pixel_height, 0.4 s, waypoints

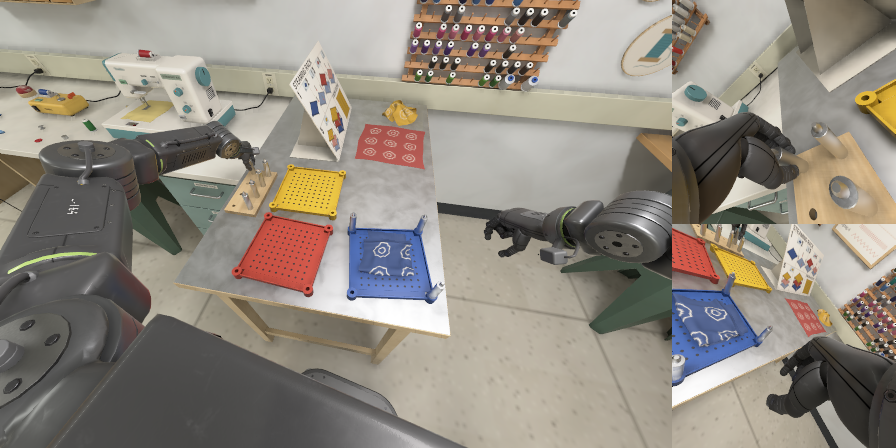R 330 410 266, 0 100 0, -29 0 96, 17, tips 12 18 104, 12 60 105, 6 36 62, -8 34 55, -18 33 50. L -291 508 650, -1 100 9, 8 9 -99, 11, tips 13 -25 104, 20 -49 106, 5 -48 105, -8 -36 48, -19 -35 43. Base. Head 20 52. Camera 562, 0 79 61, 100 0 0

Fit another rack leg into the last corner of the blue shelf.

R495243152500500500499t500500500i500500500m500500500r500500500l500500499 L243145130500502500489t501491497i499506498m500504498r500500500l500500500 B500500500 E500500
